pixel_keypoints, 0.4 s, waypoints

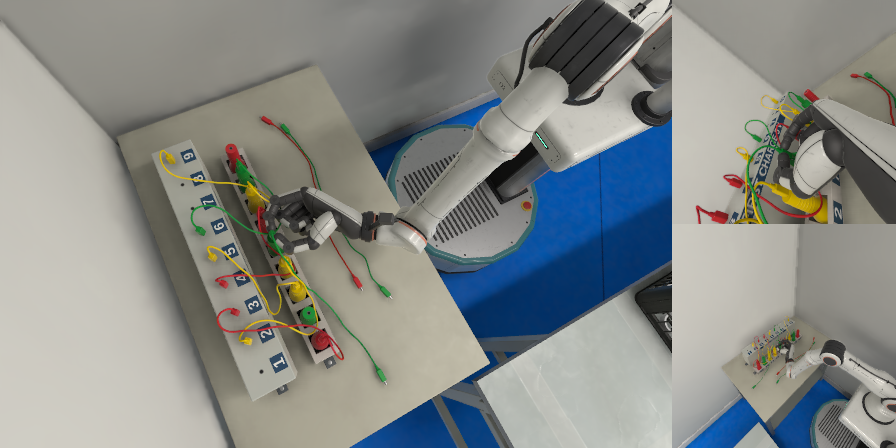R -137 25 780, -86 49 -11, -50 -81 32, 0, tips 24 53 154, 28 79 157, 9 64 89, -14 61 79, -32 59 72. Base. Camera 891, 7 -31 -95

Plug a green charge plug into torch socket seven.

R483476510437527511431511512t504523487i502478486m500500500r500500500l501500500 B500500500
